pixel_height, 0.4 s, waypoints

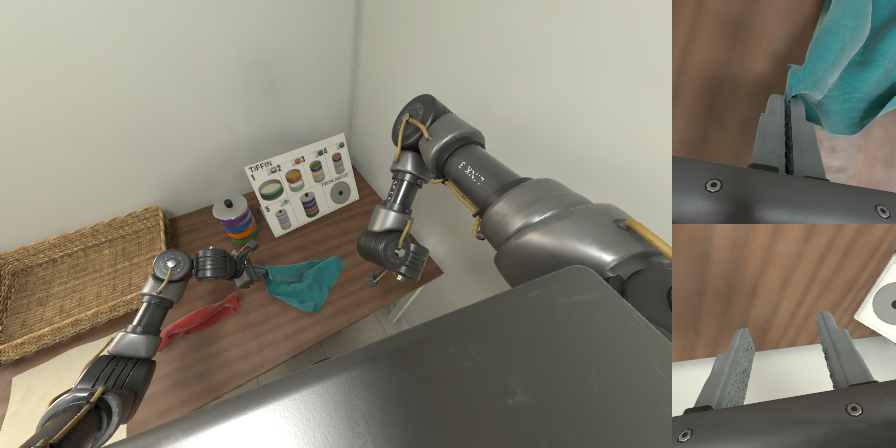R 140 622 341, -6 85 52, -83 -34 45, 48. L -252 720 334, 29 89 35, 52 16 -84, 2. Base. Camera 814, 0 81 59, 100 0 0

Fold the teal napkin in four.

R381253192 L246266088503499502501
